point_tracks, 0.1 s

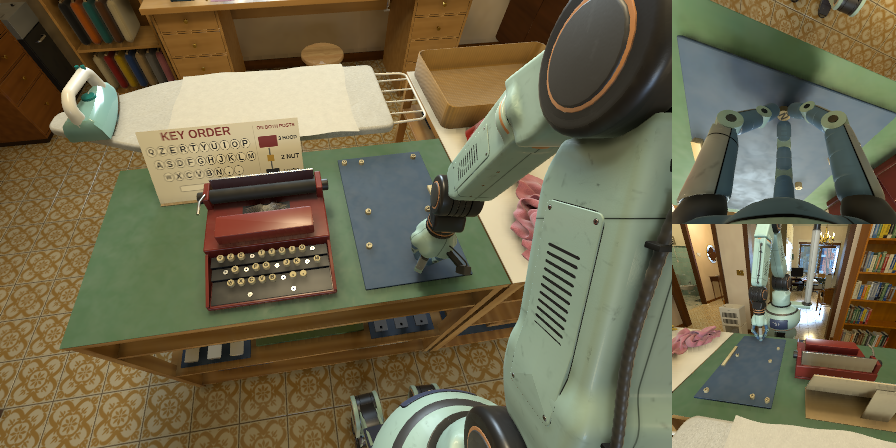R 213 91 741, 0 56 83, -100 -3 2, 13, tips 0 -15 146, 12 7 147, -13 8 146. Base. Head -8 56. Camera 1515, 0 -56 -83
0: (435.1, 234.1, 0.641)
1: (428.6, 260.2, 0.740)
2: (414.9, 259.8, 0.741)
3: (0.000, -0.015, 0.146)
4: (0.012, 0.007, 0.147)
5: (-0.013, 0.008, 0.146)
base: (0.000, 0.000, 0.000)
head: (-0.138, 0.980)

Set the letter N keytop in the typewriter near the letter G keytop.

0: (436.3, 229.7, 0.626)
1: (428.7, 256.7, 0.726)
2: (416.4, 256.5, 0.726)
3: (0.000, -0.013, 0.146)
4: (0.010, 0.006, 0.145)
5: (-0.012, 0.007, 0.145)
head: (-0.138, 0.978)
